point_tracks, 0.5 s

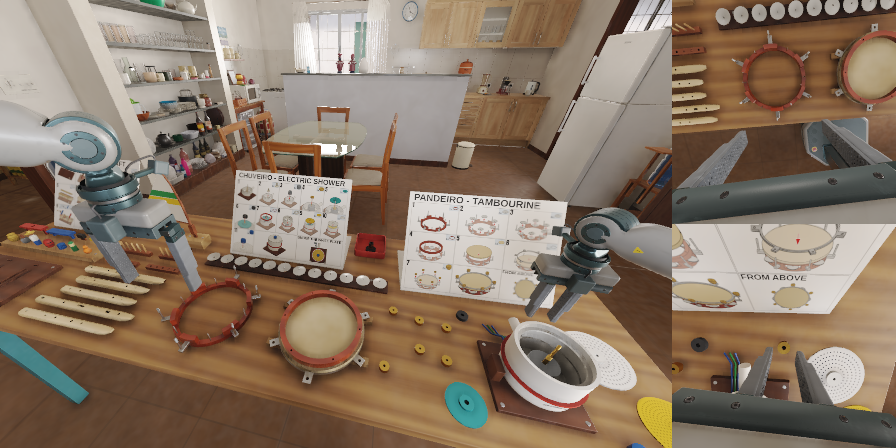R 517 224 608, -1 83 55, 96 16 -23, 39. L -337 106 467, 0 83 55, 99 8 -13, 128. Base. Camera 582, 0 -83 -55
0: (565.9, 278.3, 0.541)
1: (527.0, 309.1, 0.615)
2: (554.1, 314.9, 0.601)
10: (131.4, 226.3, 0.401)
11: (195.4, 282.0, 0.458)
12: (126.6, 273.5, 0.476)
base: (0.000, 0.000, 0.000)

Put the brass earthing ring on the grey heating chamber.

0: (555.9, 291.7, 0.567)
1: (519.6, 319.8, 0.640)
2: (545.5, 325.7, 0.626)
